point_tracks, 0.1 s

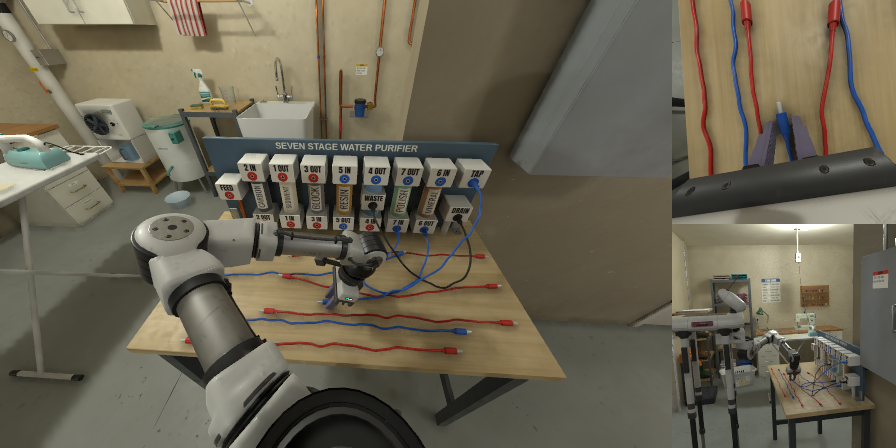R -17 215 632, -42 70 57, -5 -65 76, 23. Base. Camera 589, 0 -76 -65
0: (348.1, 274.9, 0.563)
1: (329.1, 306.4, 0.616)
2: (328.6, 292.5, 0.649)
base: (0.000, 0.000, 0.000)

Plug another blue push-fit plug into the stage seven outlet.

0: (348.1, 275.1, 0.565)
1: (329.2, 306.5, 0.617)
2: (328.6, 292.6, 0.650)
